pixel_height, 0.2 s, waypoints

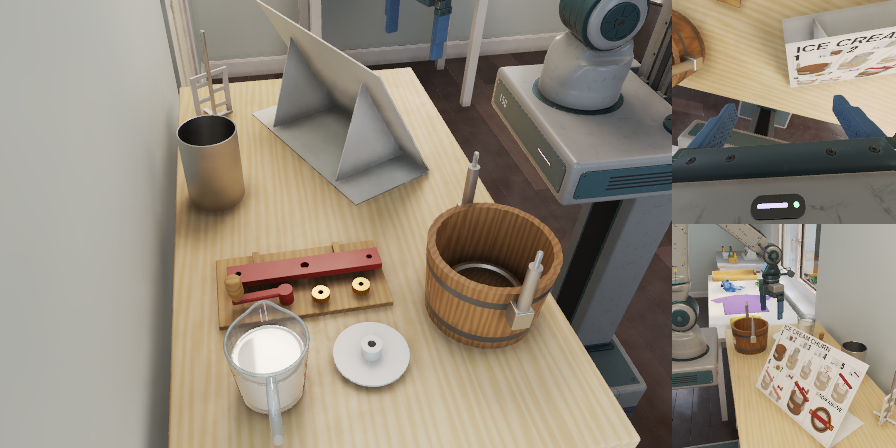R 128 404 925, 0 100 0, -53 -1 85, 110. Base. Camera 724, 0 66 75, 100 0 0

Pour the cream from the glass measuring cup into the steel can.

R413037321 B531502565
